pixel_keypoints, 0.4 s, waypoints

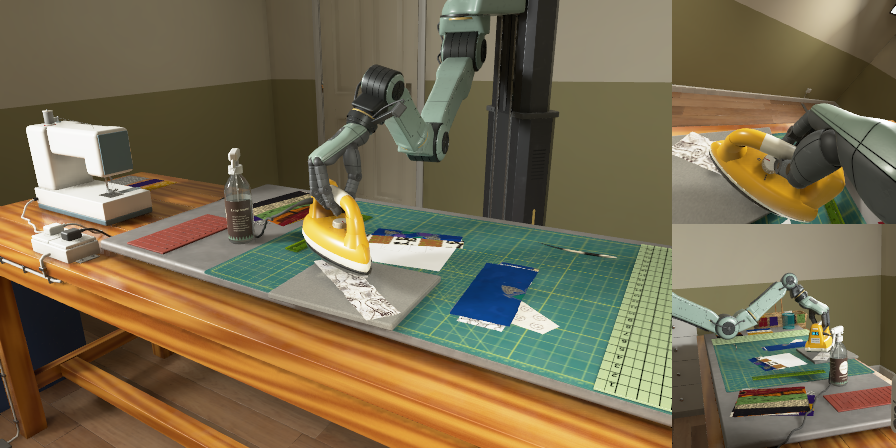R 6 -35 1050, 10 99 13, -95 14 -27, 0, tips 21 48 146, 28 64 149, 5 57 145, -16 57 144. Camera 454, -4 -95 -32

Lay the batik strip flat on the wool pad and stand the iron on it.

R505392456516485456505487456t503525489i497476489m500499499r500496498
